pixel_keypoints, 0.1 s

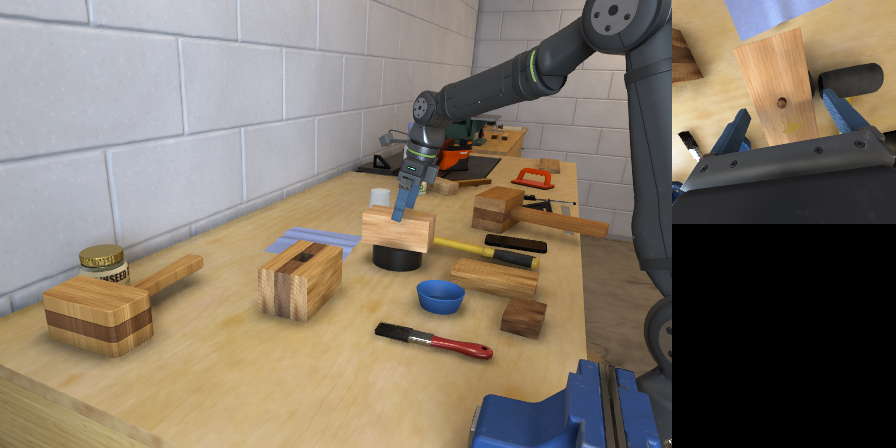R 152 -34 1053, -23 90 38, 38 -28 88, 104. Camera 1318, 3 -95 -31

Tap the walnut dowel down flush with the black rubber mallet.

R598379494572465496586446496
